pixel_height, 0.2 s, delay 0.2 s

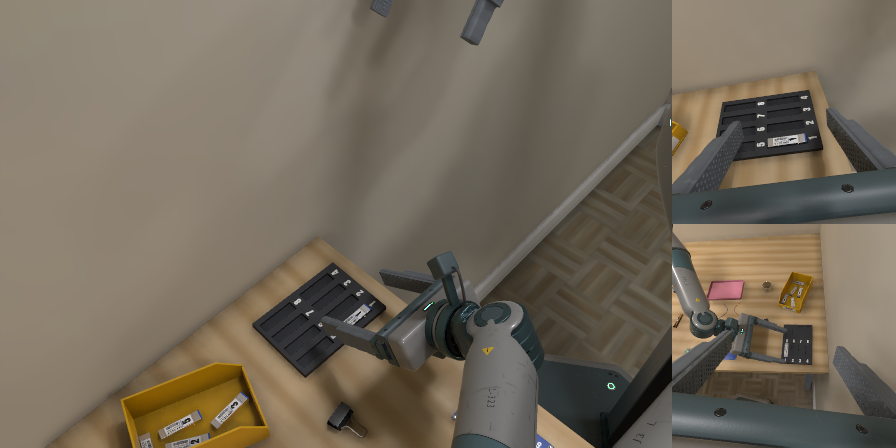R 99 411 663, -39 73 -56, -66 20 73, 128. L 32 770 520, -57 57 59, 72 0 69, 105. Camera 835, 0 76 65, 100 0 0

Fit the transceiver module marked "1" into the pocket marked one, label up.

R424016423 L360298071500500500500
